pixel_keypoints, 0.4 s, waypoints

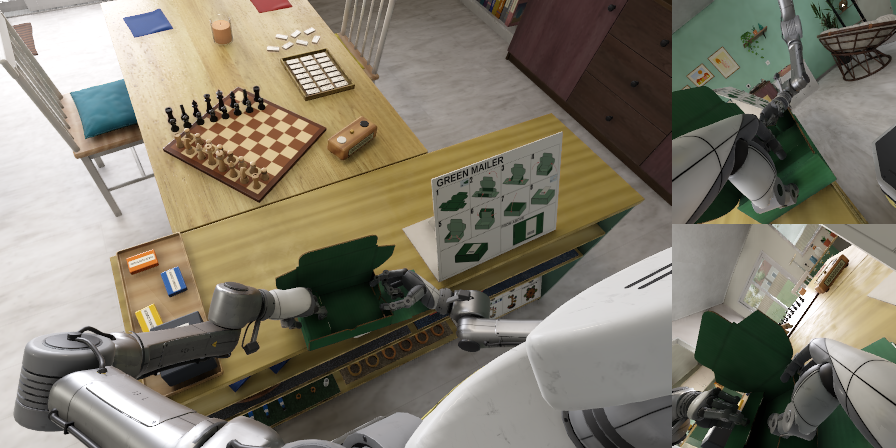R 108 173 1071, -94 26 -21, -34 -73 59, 31, tips 13 17 134, 18 82 136, 6 47 78, -11 44 70. L -64 231 1029, 19 49 85, -92 38 -2, 23, tips 14 -24 133, 16 -81 135, 7 -47 75, -11 -44 67. Base. Camera 1779, 6 -57 -82

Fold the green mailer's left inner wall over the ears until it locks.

R586582505548618503538590507t500499500i498505500m500500499r500500500 L465617508467648504476643507t500496499i501508499m500500501r500500500 B500500500
